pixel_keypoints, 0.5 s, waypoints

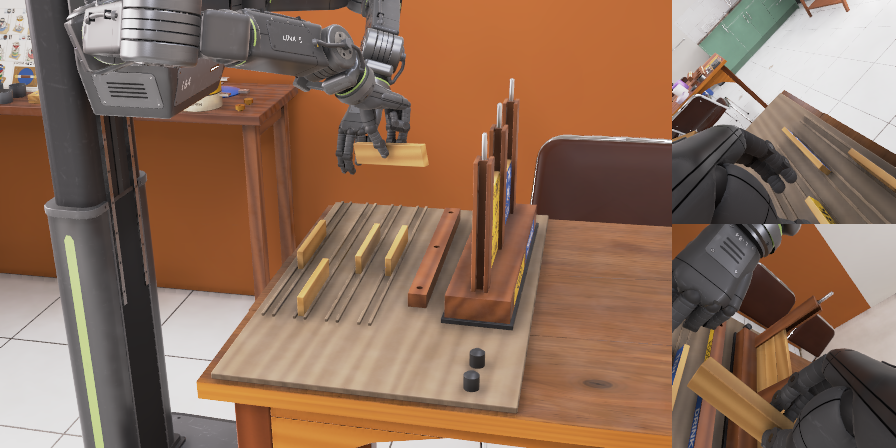R 83 -119 1493, 21 93 32, 73 -36 58, 6, tips 13 29 105, 20 47 105, 5 48 105, -8 35 47, -18 35 43. L 30 -105 1651, 2 92 39, 40 -37 84, 31, tips 13 -17 105, 20 -60 105, 5 -61 106, -8 -33 56, -18 -33 50. Base. Camera 1479, -3 -93 -38

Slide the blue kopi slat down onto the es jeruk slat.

R590240487602355491613350481t502517494i498491496m500493496r500499501l500500500 L483350525496443517474450531t500500500i500500500m500501500r500500500l500500500 B500500500
